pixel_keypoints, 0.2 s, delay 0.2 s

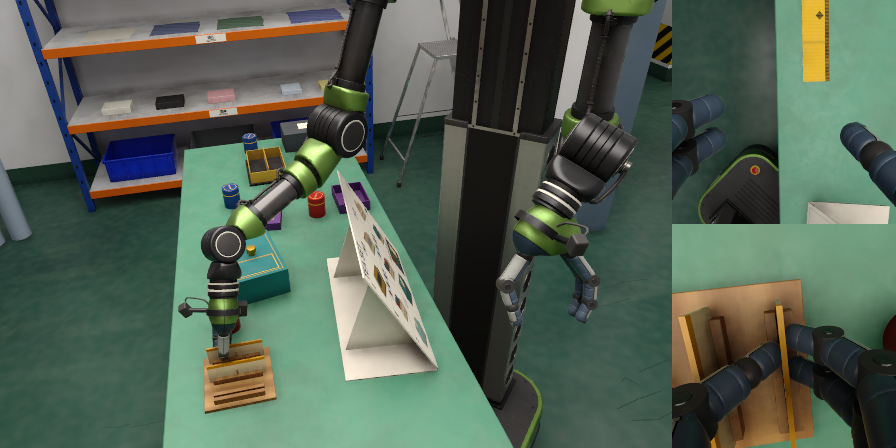R -237 260 1125, -14 79 59, -20 -61 77, 0, tips 0 -9 146, 12 8 147, -12 7 147. L 298 124 762, 9 98 19, -99 10 -5, 72, tips 0 45 145, 12 -44 147, -12 -44 147. Base. Camera 867, -5 -84 -54

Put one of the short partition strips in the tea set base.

R386615492386682493385670493t500516492i500490495m500487494 L707506500675635500741624500t500501500i500500500m500500500 B500500500
